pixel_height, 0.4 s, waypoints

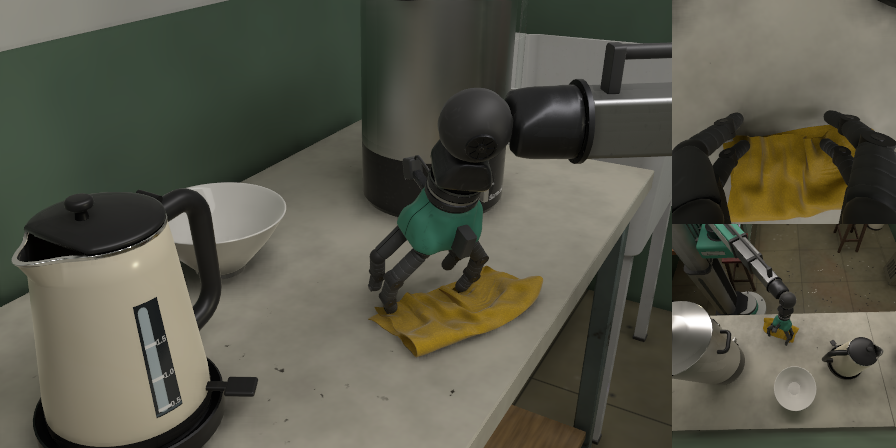R 92 457 759, -16 93 33, 90 0 44, 90, tips 18 -53 147, 18 53 147, -18 51 147, -18 -50 147. Camera 479, -1 44 90, 100 3 0

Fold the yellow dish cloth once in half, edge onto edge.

R415283022500500500507t500497500i500504500m500514499r500489500
